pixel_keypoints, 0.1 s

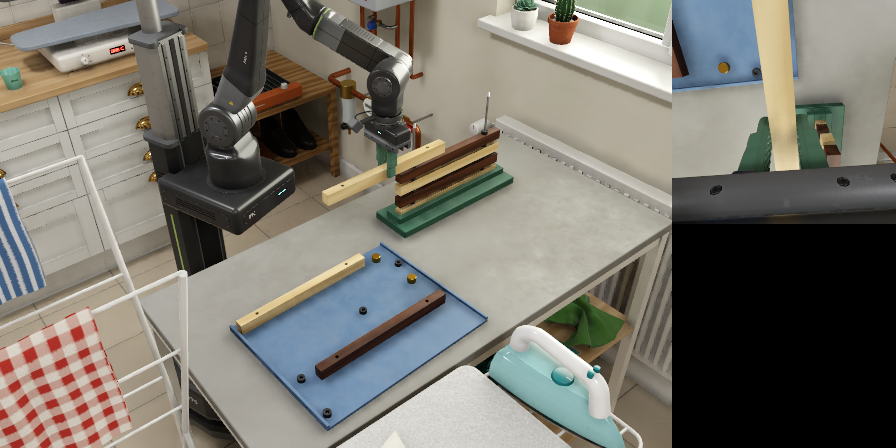R 118 -128 1644, 3 81 59, -61 -45 65, 21. Base. Camera 1146, -4 -80 -60

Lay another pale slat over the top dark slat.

R562321508564392512559388503 B500500500
